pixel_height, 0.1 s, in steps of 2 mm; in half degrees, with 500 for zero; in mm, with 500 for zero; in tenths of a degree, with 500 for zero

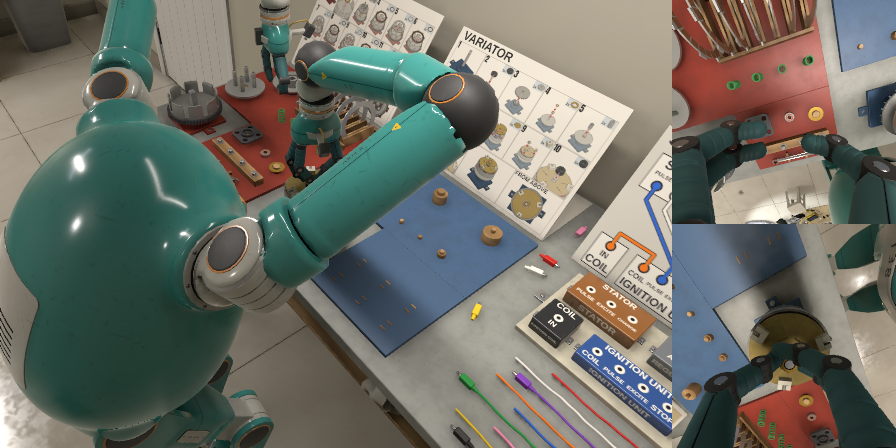R -14 658 780, 0 100 0, -97 0 -26, 0, tips 0 -9 144, 12 -4 140, -12 20 147. L -103 615 1033, 0 100 0, 32 0 -95, 32, tips 0 25 130, 12 -24 131, -12 -24 131. Base. Camera 1644, 3 71 70, 100 -4 0

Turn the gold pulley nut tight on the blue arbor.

R314175493500501499500t500505497i500499499m500493498 L277085515500500500501t500500500i500500500m500501500 B500500500
